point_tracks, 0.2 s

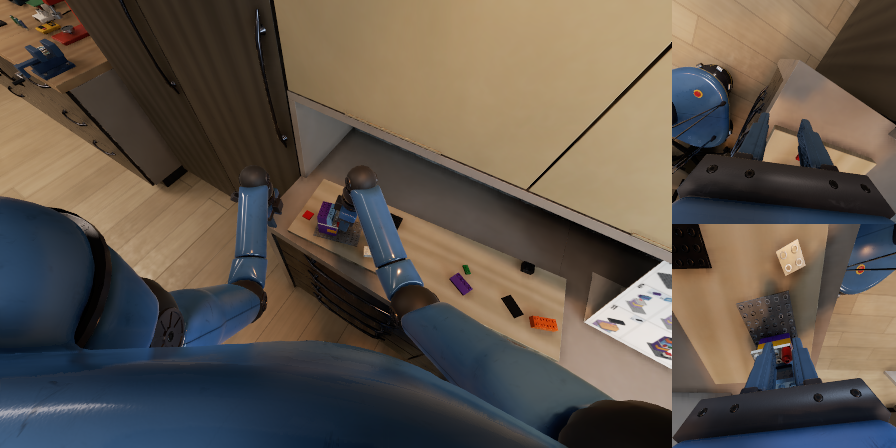R 28 -3 851, -15 47 87, -32 81 -49, 25. L -210 -21 911, 4 45 89, 23 -87 43, 41. Base. Camera 1596, 0 -51 -86
0: (351.5, 201.9, 0.746)
1: (345.9, 216.3, 0.862)
2: (341.6, 227.7, 0.840)
10: (264.1, 198.5, 0.803)
11: (276.6, 209.4, 0.924)
12: (270.7, 224.8, 0.897)
base: (0.000, 0.000, 0.000)

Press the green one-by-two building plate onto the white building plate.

0: (366.6, 206.5, 0.743)
1: (360.3, 220.9, 0.859)
2: (354.7, 231.8, 0.837)
10: (264.2, 198.5, 0.803)
11: (276.8, 209.4, 0.924)
12: (270.8, 224.9, 0.897)
